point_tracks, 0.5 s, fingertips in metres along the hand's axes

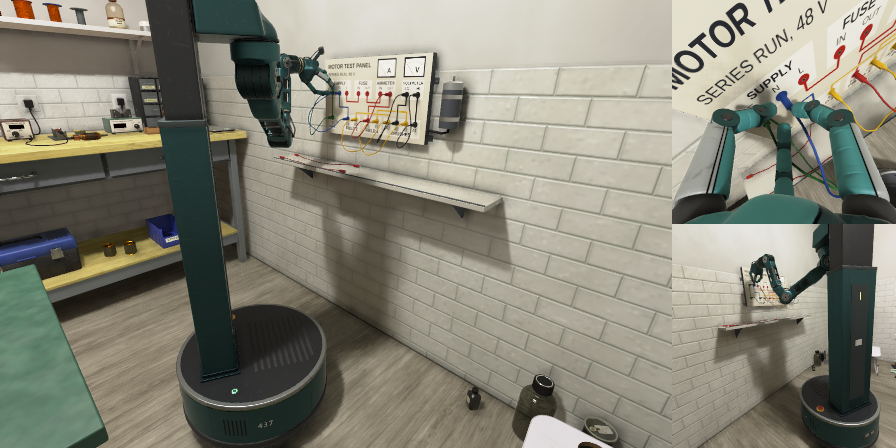R -26 -573 1445, 74 38 56, -13 89 -44, 21, tips 0 -19 152, 17 10 152, -16 9 152. Base. Camera 1133, 1 -93 -37
0: (306.4, 68.8, 1.378)
1: (329.4, 83.2, 1.454)
2: (328.1, 90.3, 1.436)
3 thumb: (0.000, -0.019, 0.152)
4 index: (0.017, 0.010, 0.152)
5 middle: (-0.016, 0.009, 0.152)
base: (0.000, 0.000, 0.000)

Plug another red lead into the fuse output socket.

0: (290.2, 72.9, 1.391)
1: (306.6, 86.8, 1.498)
2: (307.7, 94.1, 1.481)
3 thumb: (0.000, -0.019, 0.153)
4 index: (0.016, 0.010, 0.152)
5 middle: (-0.017, 0.010, 0.153)
